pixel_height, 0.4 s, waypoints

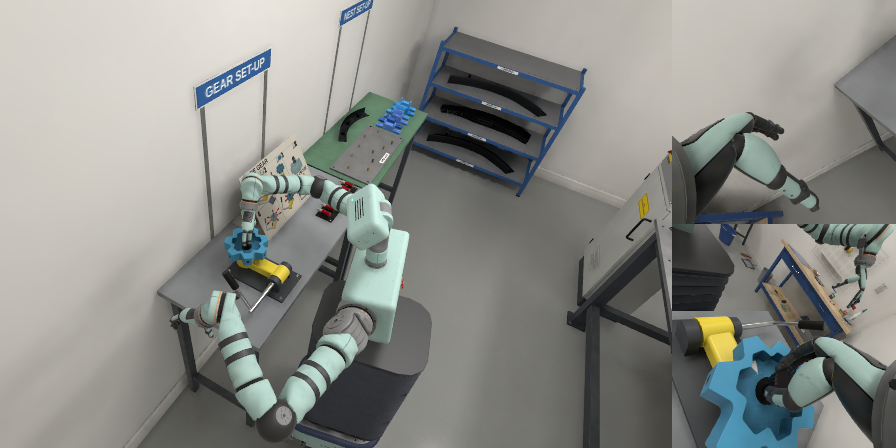R -147 1142 1042, 1 100 -1, -8 0 -100, 26, tips 16 22 103, 19 57 105, 4 64 106. L -234 1057 606, 0 100 0, 97 0 -25, 81, tips 13 10 103, 18 -89 104, 3 -89 105. Base. Camera 1301, 11 69 71, 99 -15 0

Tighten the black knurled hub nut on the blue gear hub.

R249232186500497501518t498490501i499510500m499506500 L193328245500500500500 B500500500
